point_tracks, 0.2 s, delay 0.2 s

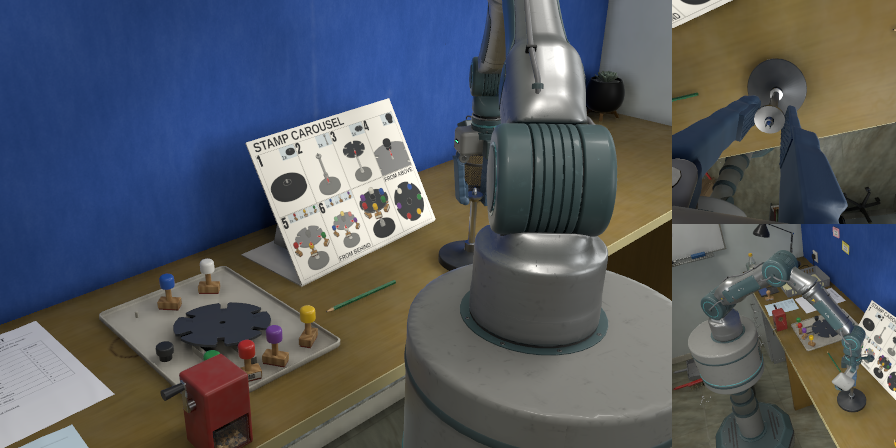R 295 -53 1527, 1 90 43, 99 -8 15, 30. Base. Camera 755, -1 -90 -43
0: (485.4, 140.5, 1.476)
1: (469.1, 197.9, 1.523)
2: (493.0, 196.0, 1.531)
base: (0.000, 0.000, 0.000)

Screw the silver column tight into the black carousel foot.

0: (485.9, 140.3, 1.476)
1: (465.3, 198.2, 1.522)
2: (497.5, 195.5, 1.533)
